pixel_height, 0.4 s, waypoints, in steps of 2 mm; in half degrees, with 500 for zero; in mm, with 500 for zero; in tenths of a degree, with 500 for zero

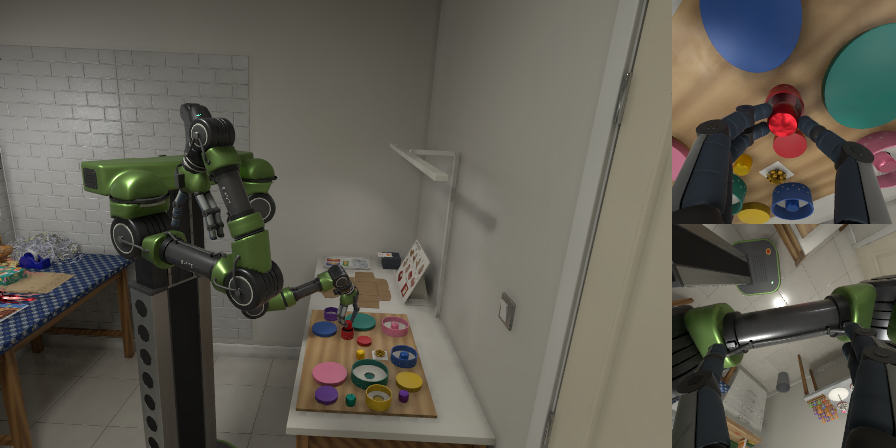R -329 283 939, 0 100 0, 85 0 -52, 126, tips 0 -75 146, 12 74 147, -12 74 147. L 90 857 1543, 1 100 -2, 72 0 70, 28, tips 0 23 145, 12 -21 147, -12 -22 147. Base. Camera 1742, 1 27 96, 100 -4 0

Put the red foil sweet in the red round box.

R194226730500500500500 L347321441499500500486t500496499i500504499m500504499 B500500500
